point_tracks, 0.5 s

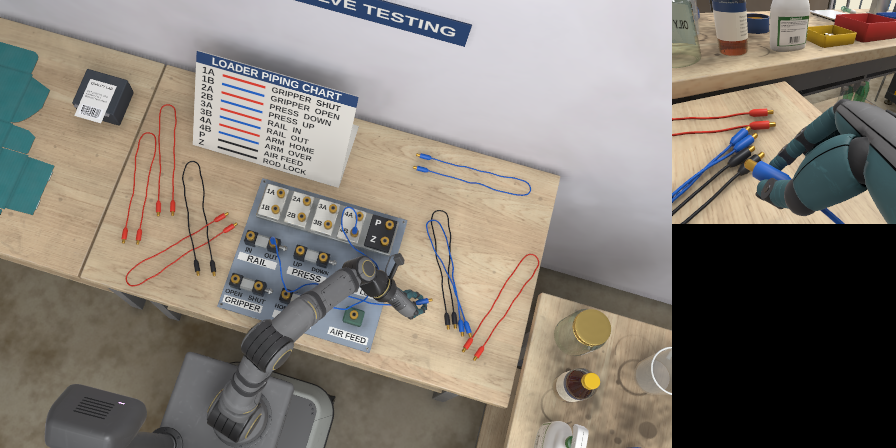R 214 194 1903, 59 -2 81, 39 88 -26, 4, tips 13 27 105, 13 50 106, 6 38 53. Base. Camera 1957, 2 -29 -96
0: (395.7, 306.5, 1.806)
1: (418.9, 296.8, 1.907)
2: (423.0, 305.6, 1.900)
3: (0.013, 0.027, 0.105)
4: (0.013, 0.050, 0.106)
5: (0.006, 0.038, 0.053)
base: (0.000, 0.000, 0.000)

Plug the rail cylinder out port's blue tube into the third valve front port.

0: (403.1, 317.9, 1.883)
1: (422.8, 300.9, 1.982)
2: (427.6, 306.9, 1.978)
3: (0.014, 0.035, 0.103)
4: (0.014, 0.042, 0.103)
